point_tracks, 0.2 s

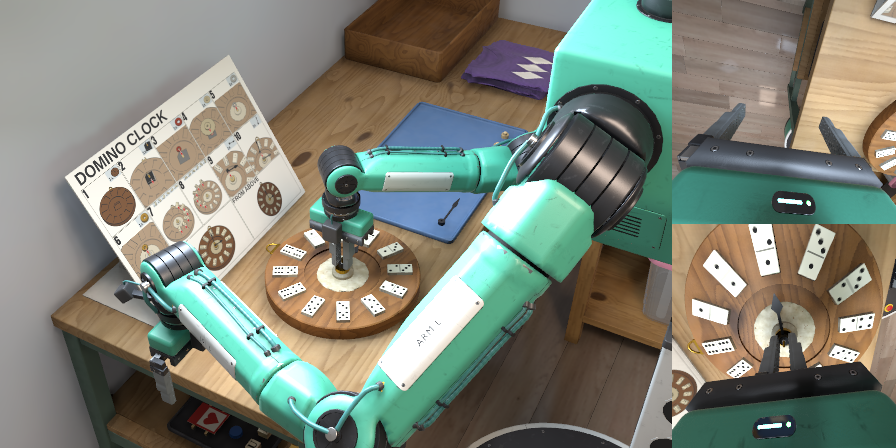R 12 69 1631, 2 77 63, 87 31 -40, 14. L -227 228 1350, 2 77 64, 49 -56 66, 110. Base. Camera 1155, -2 -77 -64
0: (340.3, 209.7, 1.555)
1: (333.4, 256.2, 1.638)
2: (348.9, 261.9, 1.625)
10: (180.7, 314.7, 1.274)
11: (215.2, 341.0, 1.393)
12: (165.4, 396.9, 1.307)
base: (0.000, 0.000, 0.000)

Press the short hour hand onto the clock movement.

0: (340.4, 213.8, 1.562)
1: (335.3, 260.6, 1.643)
2: (347.6, 265.1, 1.632)
10: (180.4, 314.5, 1.274)
11: (214.9, 340.9, 1.394)
12: (165.1, 396.8, 1.307)
